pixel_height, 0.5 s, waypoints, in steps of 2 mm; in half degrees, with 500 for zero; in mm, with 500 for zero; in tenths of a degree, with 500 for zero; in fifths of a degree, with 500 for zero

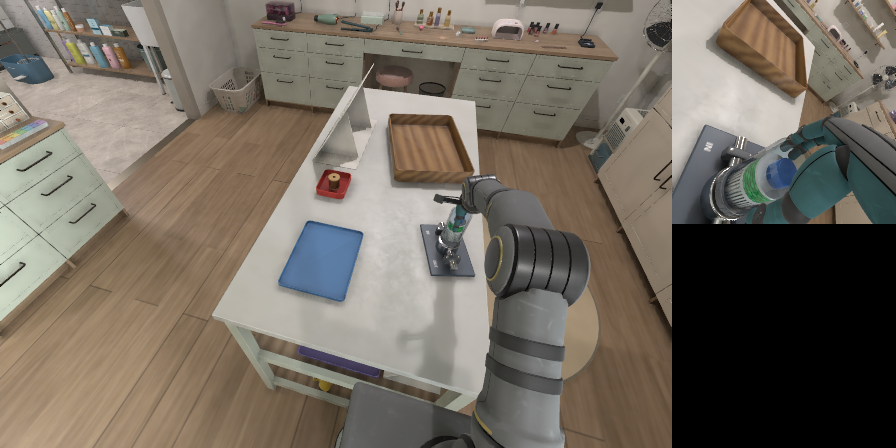R 346 609 566, -1 100 -3, 48 4 88, 65, tips 13 1 104, 18 78 105, 3 79 105. Base. Head 16 48. Camera 1555, 0 74 67, 100 0 0

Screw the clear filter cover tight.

R459216477504364501495t500502500i500499500m500499500 B500500500
